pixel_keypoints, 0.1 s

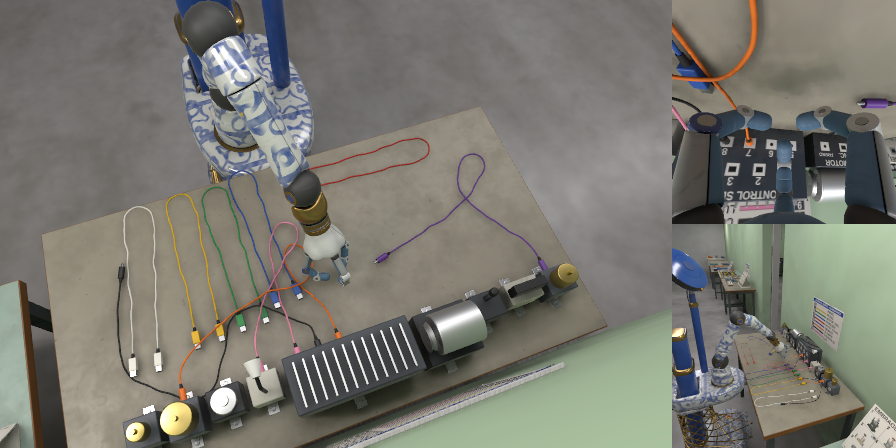R 3 120 1081, 28 76 59, 96 -22 -16, 30, tips 0 -23 133, 20 12 133, -20 12 133. Base. Camera 1086, 2 -40 -92

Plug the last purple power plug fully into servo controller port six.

R494508501496570500515569499t500500500i500500500m500500500 B500500500
